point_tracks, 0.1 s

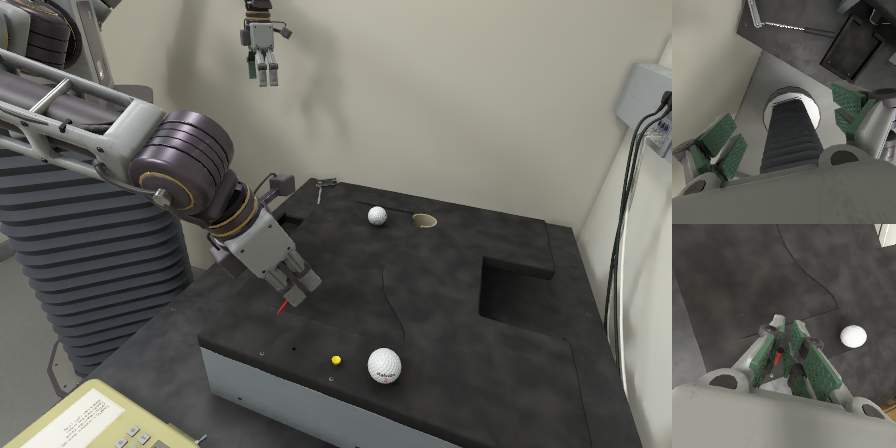R -54 81 502, 38 60 70, 58 43 -69, 11. L -206 -401 1021, -3 85 52, 40 49 -78, 112. Camera 1328, 3 -85 -52
0: (248.8, 230.8, 0.418)
1: (290.8, 275.5, 0.513)
2: (302.2, 287.5, 0.492)
10: (258.6, 33.1, 0.958)
11: (268.0, 85.5, 0.969)
12: (256.5, 76.9, 1.072)

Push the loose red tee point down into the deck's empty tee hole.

0: (232.7, 242.3, 0.412)
1: (288.9, 278.8, 0.505)
2: (298.0, 290.2, 0.486)
10: (258.4, 33.1, 0.958)
11: (267.8, 85.4, 0.969)
12: (256.4, 76.9, 1.072)
